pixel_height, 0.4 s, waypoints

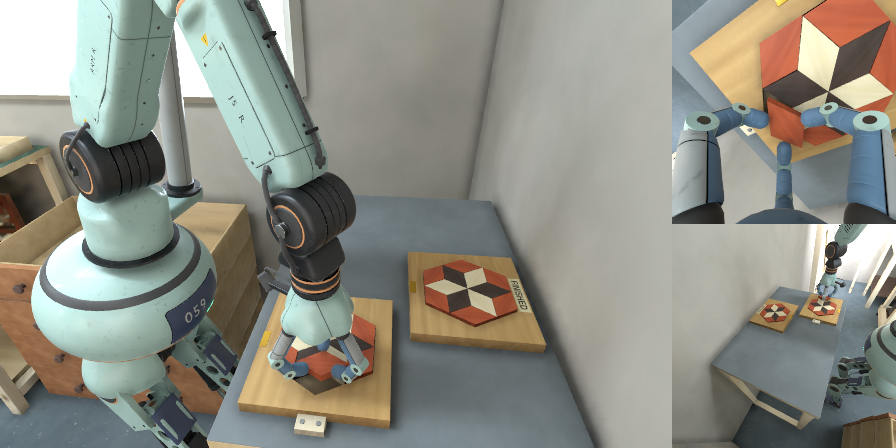R -31 460 364, 0 100 0, 91 0 41, 40, tips 0 -27 132, 25 14 133, -24 14 132. Base. Camera 509, -1 53 85, 100 2 0

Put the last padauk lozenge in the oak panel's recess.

R316371046499505500485t500501499i495497497m503500499 B500500500
